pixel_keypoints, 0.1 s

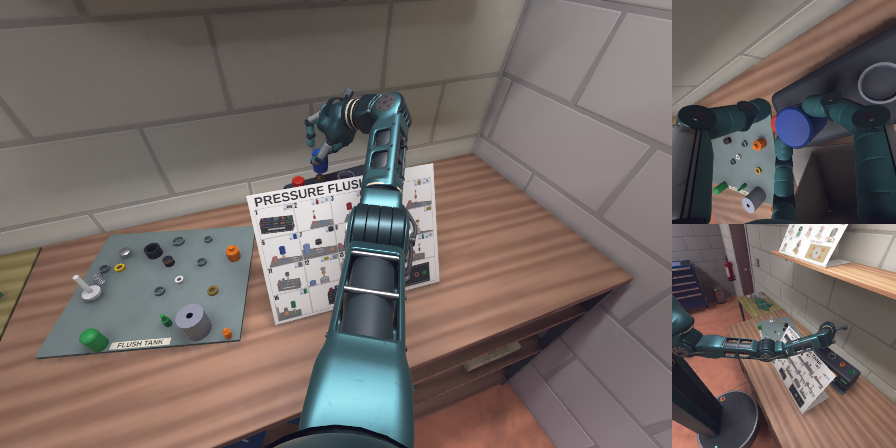R -47 -187 756, -47 32 82, 64 77 6, 36, tips 0 -23 150, 24 14 151, -25 14 152. Base. Camera 646, 0 -71 -70

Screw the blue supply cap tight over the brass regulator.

R501355520475387518485405517t500499500i492495497m509495497 B500500500
